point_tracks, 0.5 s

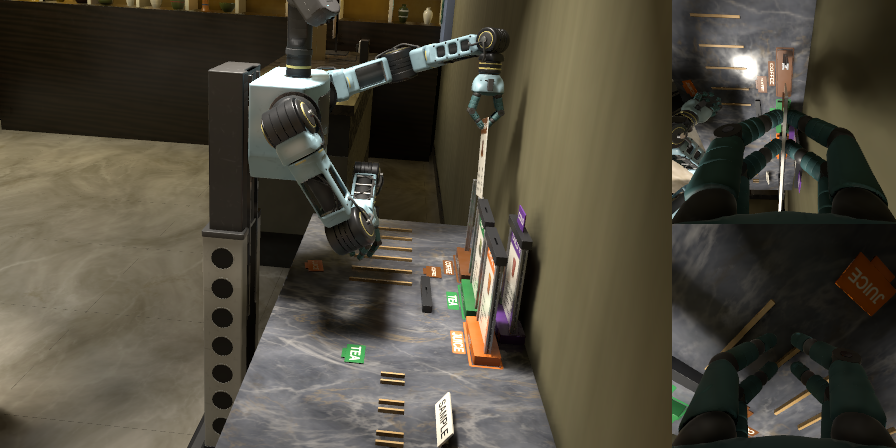R 69 77 1919, -5 94 34, -66 -29 70, 14, tips 18 -15 131, 19 15 131, -19 15 131, -19 -15 132. L 401 -269 1897, -6 97 23, 100 7 -6, 0, tips 18 8 129, 19 -7 129, -19 -8 129, -19 6 128. Base. Camera 782, 5 -94 -34
0: (362.9, 209.6, 1.879)
1: (364.4, 252.9, 1.908)
2: (356.0, 249.0, 1.931)
3: (0.018, -0.015, 0.131)
4: (0.019, 0.015, 0.131)
5: (-0.019, 0.015, 0.131)
6: (-0.019, -0.015, 0.132)
10: (487.8, 78.4, 1.869)
11: (486.7, 123.8, 1.896)
12: (479.2, 123.3, 1.897)
13: (0.018, 0.008, 0.129)
14: (0.019, -0.007, 0.129)
15: (-0.019, -0.008, 0.129)
16: (-0.019, 0.006, 0.128)
base: (0.000, 0.000, 0.000)

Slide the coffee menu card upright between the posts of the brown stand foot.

0: (363.0, 209.5, 1.878)
1: (364.5, 252.9, 1.907)
2: (356.0, 249.0, 1.931)
3: (0.018, -0.014, 0.131)
10: (487.9, 81.8, 1.868)
11: (486.6, 127.1, 1.896)
12: (479.2, 126.6, 1.897)
13: (0.019, 0.003, 0.126)
14: (0.019, 0.001, 0.125)
15: (-0.019, 0.003, 0.125)
16: (-0.019, -0.003, 0.124)
